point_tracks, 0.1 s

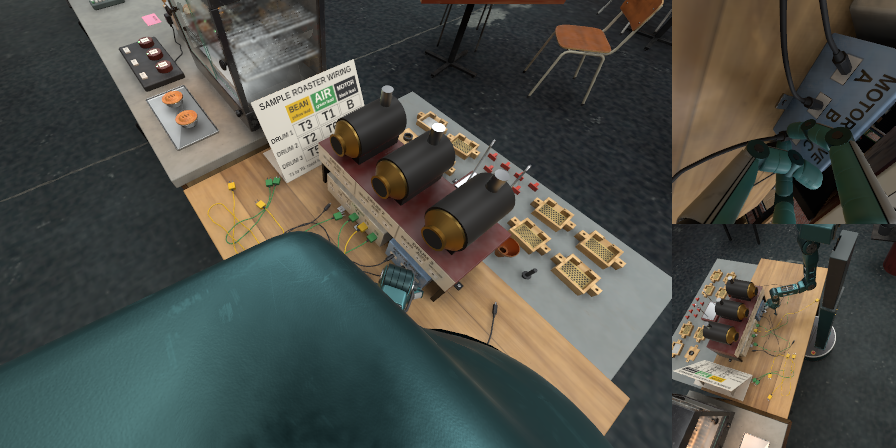R 213 180 827, 54 2 84, 60 -71 -36, 20, tips 0 29 107, 11 7 149, -11 6 149. Base. Head 61 60. Camera 852, 0 -50 -87
0: (392.0, 291.2, 0.725)
1: (402.1, 288.1, 0.834)
2: (411.5, 279.5, 0.819)
3: (0.000, 0.029, 0.107)
4: (0.011, 0.007, 0.149)
5: (-0.011, 0.006, 0.149)
base: (0.000, 0.000, 0.000)
head: (1.059, 1.052)

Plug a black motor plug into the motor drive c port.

0: (393.3, 290.1, 0.726)
1: (405.1, 285.4, 0.832)
2: (411.0, 280.0, 0.823)
3: (0.000, 0.029, 0.106)
4: (-0.003, -0.002, 0.139)
5: (0.004, -0.002, 0.139)
